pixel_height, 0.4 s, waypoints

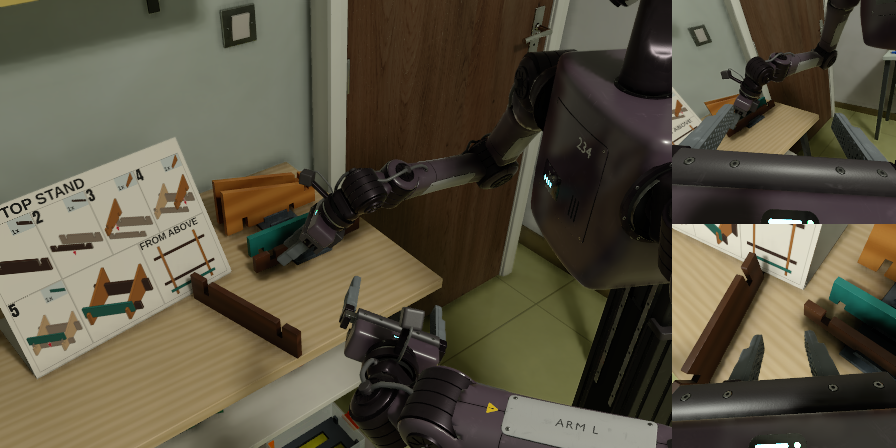R -91 798 996, -69 72 7, 17 6 98, 45. L 85 624 667, 13 11 99, 94 32 -16, 110. Base. Camera 904, 0 59 81, 100 0 0

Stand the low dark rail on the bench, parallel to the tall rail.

R309242089500489501500 L394300279500500500500 B500500500
